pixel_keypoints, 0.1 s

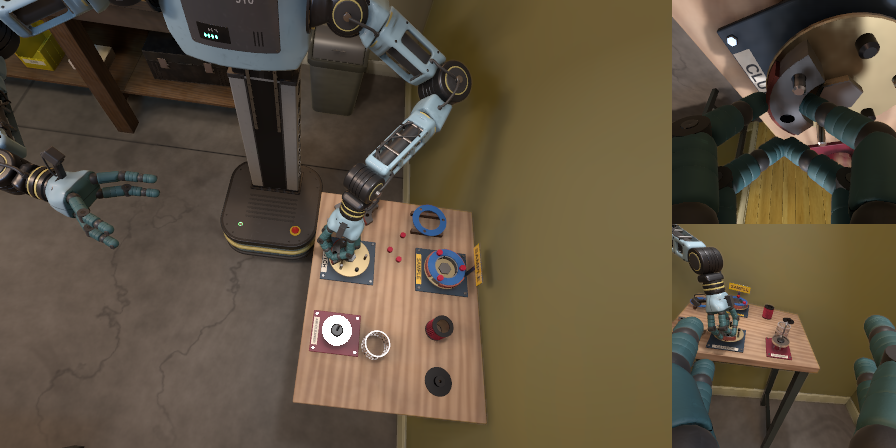R -364 -27 645, 96 29 3, -19 70 -69, 112, tips 19 -66 131, 19 66 131, -19 66 131, -19 -66 131. L -4 70 917, -29 71 64, 88 46 -11, 17, tips 19 16 130, 19 -17 131, -19 -5 126, -19 5 126. Base. Camera 906, 9 -43 -90

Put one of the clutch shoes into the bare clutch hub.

R230447500 L512488500502543501493537499t500495499i500508498m500504498r500496498 B500500500
